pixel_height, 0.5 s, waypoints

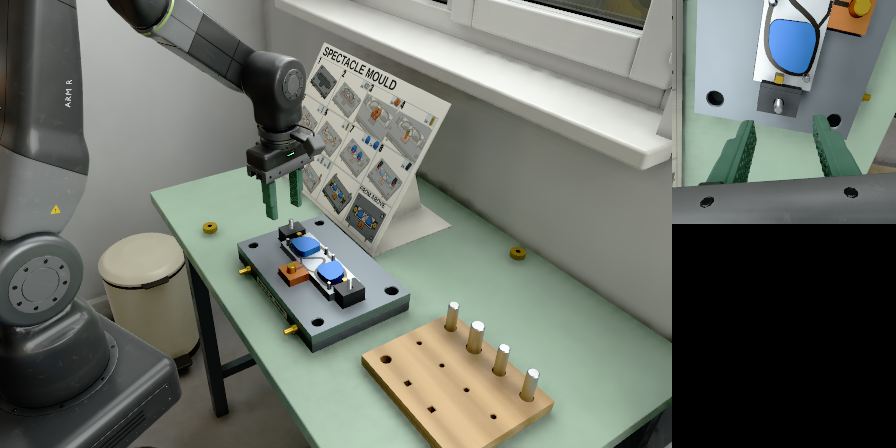R -91 516 827, 0 100 -1, -66 0 -75, 47. Camera 611, 0 56 83, 100 0 0

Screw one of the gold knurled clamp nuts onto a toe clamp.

R266202091500401501502
